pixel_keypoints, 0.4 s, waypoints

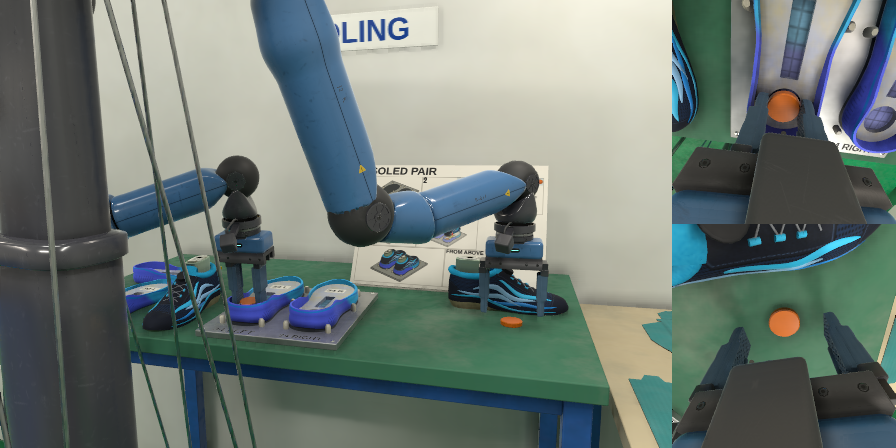R 316 148 1018, 2 99 16, 96 3 -29, 85. L -159 134 1040, 5 96 27, 96 3 -29, 35. Base. Camera 1205, -2 -99 -17

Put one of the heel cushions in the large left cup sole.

R676538503653632498694637508 L407519499426612500401610499 B500500500
